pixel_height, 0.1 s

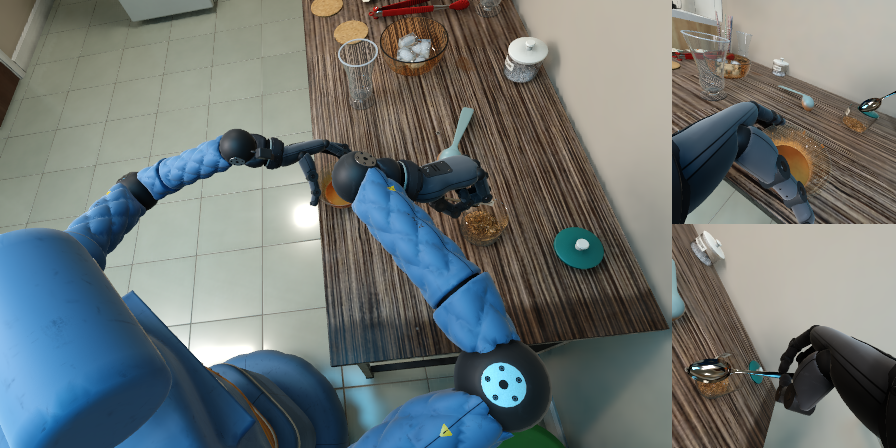R 154 568 305, 52 82 -23, 81 -39 44, 0, tips 17 35 107, 24 51 109, 6 44 65, -13 42 58. L -83 692 453, 59 64 -49, -64 1 -77, 96, tips 18 29 112, 29 -106 123, 6 -105 125, -17 -101 121. Camera 741, -11 89 44, 99 13 0

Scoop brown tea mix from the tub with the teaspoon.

R490208174490514504500t502504498i500498499m500500500r500500500 L338179045500500500500t499496503i500505502m500500500r500499500
